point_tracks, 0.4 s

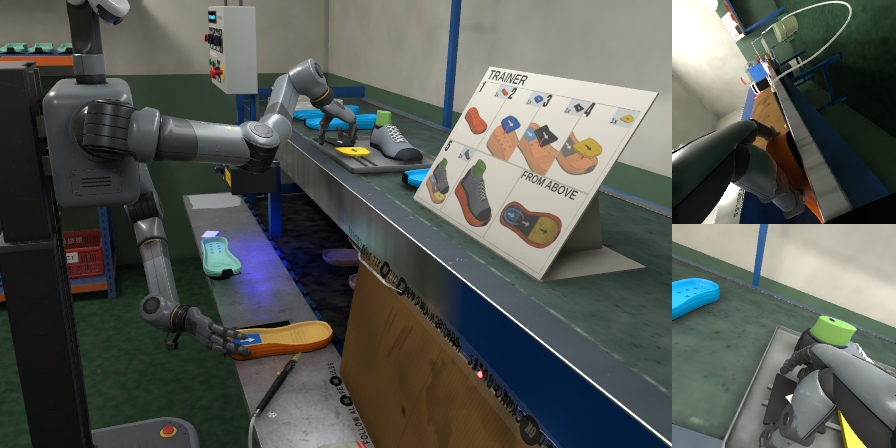R 6 -235 1692, -10 81 57, 98 -1 19, 52, tips 17 0 124, 28 93 125, 6 44 75, -13 41 66. L -219 265 1406, 95 9 30, -28 -22 94, 93, tips 22 -16 123, 29 -104 124, 6 -147 107, -21 -140 102. Base. Camera 751, 2 -94 -33
0: (341.8, 100.2, 1.623)
1: (324.5, 139.4, 1.685)
2: (349.6, 140.0, 1.699)
3: (0.017, 0.000, 0.124)
4: (0.028, 0.093, 0.125)
5: (0.006, 0.044, 0.075)
6: (-0.013, 0.041, 0.066)
10: (189.5, 334.3, 1.370)
11: (238.8, 326.8, 1.459)
12: (245.1, 345.9, 1.353)
13: (0.022, -0.016, 0.123)
14: (0.029, -0.104, 0.124)
15: (0.006, -0.147, 0.107)
16: (-0.021, -0.140, 0.102)
base: (0.000, 0.000, 0.000)

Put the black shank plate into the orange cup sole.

0: (342.0, 100.4, 1.623)
1: (326.0, 139.7, 1.686)
2: (348.5, 140.2, 1.698)
3: (0.017, 0.005, 0.124)
4: (0.027, 0.088, 0.125)
5: (0.006, 0.043, 0.075)
10: (189.6, 334.5, 1.370)
11: (239.3, 328.1, 1.452)
12: (244.7, 344.7, 1.360)
13: (0.026, -0.049, 0.115)
14: (0.026, -0.077, 0.128)
15: (0.006, -0.147, 0.106)
